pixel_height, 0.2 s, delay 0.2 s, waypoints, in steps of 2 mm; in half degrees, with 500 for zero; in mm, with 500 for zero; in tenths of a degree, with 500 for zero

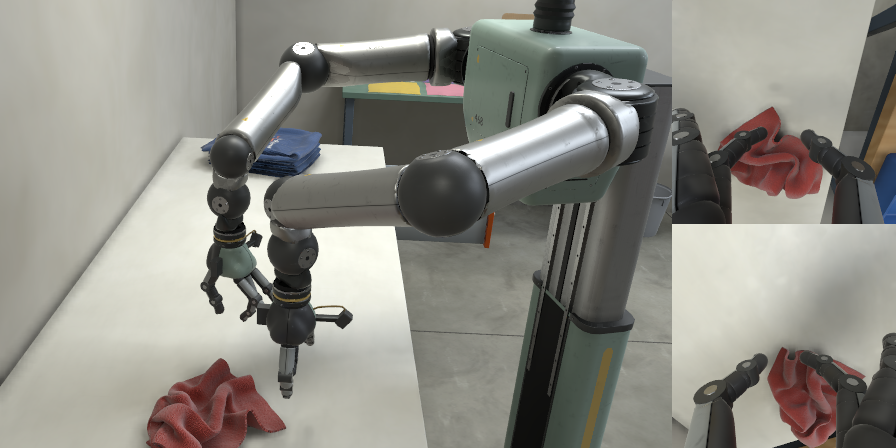R -168 707 1147, 1 100 1, 92 0 -40, 36, tips 0 -28 145, 23 102 129, 0 26 147, -23 102 129. L -44 697 929, 0 100 -1, -7 -1 -100, 37, tips 0 28 145, 23 -99 132, 0 -27 147, -23 -103 129. Base. Camera 1625, 2 41 91, 100 -5 0

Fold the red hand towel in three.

R228315455500509501501t500500500i500500500m500500500r500500500 L291381462500483500499t500500500i500497497m500500500r500500500 B500500500
